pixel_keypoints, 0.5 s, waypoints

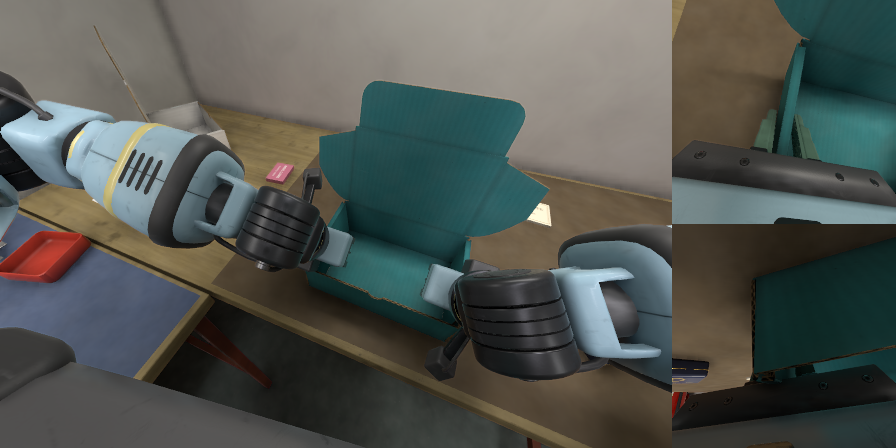R 192 105 402, 23 14 96, -91 -32 26, 22. L -10 41 460, 24 18 95, 91 29 -28, 22. Base. Head 13 48. Camera 396, 0 -67 -75

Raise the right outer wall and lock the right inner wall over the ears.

R633623545626607532601592532 L471526520502540518484530514 B500500500 E500500
